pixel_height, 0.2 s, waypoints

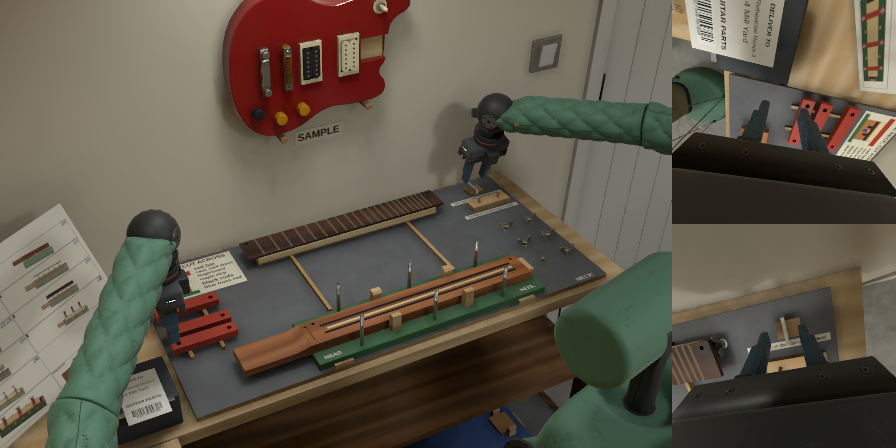R 333 1084 1763, -12 96 25, 90 0 44, 40. L -314 1017 1131, 0 100 0, -44 0 90, 40. Base. Camera 1150, -1 57 82, 100 1 0

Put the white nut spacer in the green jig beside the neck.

R473178055500500500478 L169327133 B500500500
